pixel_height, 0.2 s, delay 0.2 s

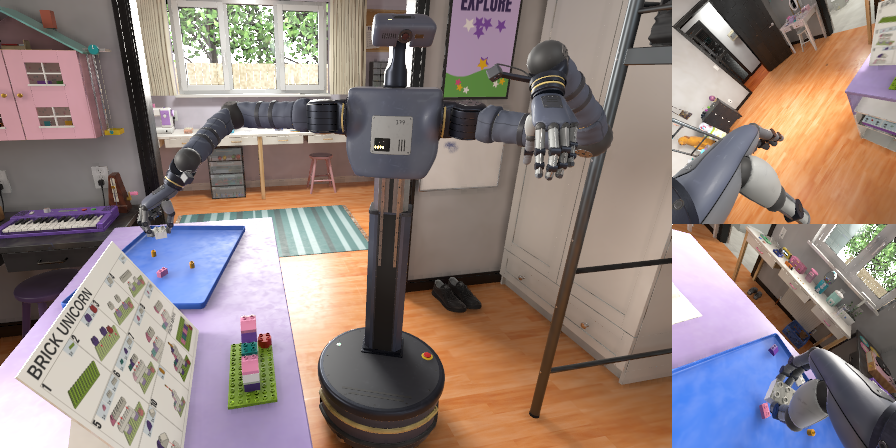R -515 440 1071, 0 100 0, -89 0 -46, 26, tips 15 26 124, 24 67 125, 6 67 125, -10 43 56, -22 41 51. L 393 172 766, 0 100 0, 20 0 98, 96, tips 15 12 123, 21 -106 124, 4 -106 125, -13 -107 122, -28 -104 102. Base. Camera 614, 0 36 93, 100 0 0

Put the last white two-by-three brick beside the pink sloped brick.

R162238186500506500485t502525492i498488496m500487495r500500500l500500500 L534164442
